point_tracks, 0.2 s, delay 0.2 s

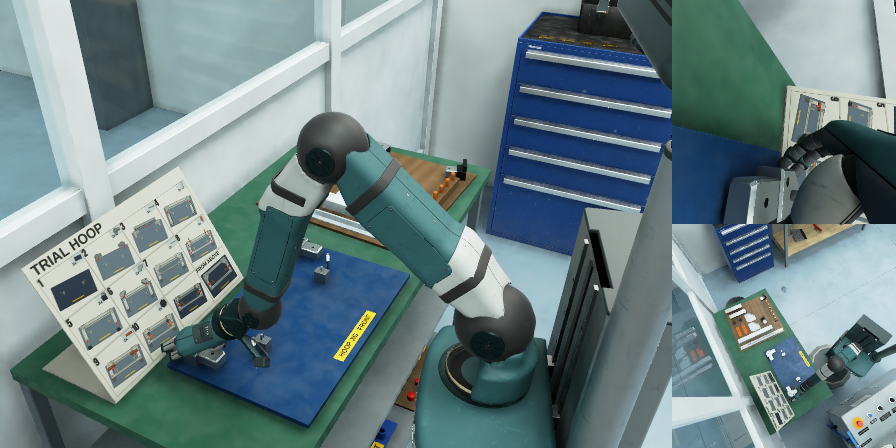R -273 248 1238, -18 35 92, -96 15 -25, 65, tips 15 8 124, 22 88 125, 4 88 125. Base. Camera 1746, 1 -83 -55
0: (195.2, 337.7, 1.128)
1: (218.2, 344.2, 1.249)
2: (174.5, 353.1, 1.228)
3: (0.015, 0.008, 0.124)
4: (0.022, 0.088, 0.125)
5: (0.004, 0.088, 0.125)
base: (0.000, 0.000, 0.000)

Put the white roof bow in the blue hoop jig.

0: (194.8, 334.9, 1.125)
1: (218.1, 341.6, 1.246)
2: (173.9, 350.5, 1.224)
3: (0.015, 0.007, 0.124)
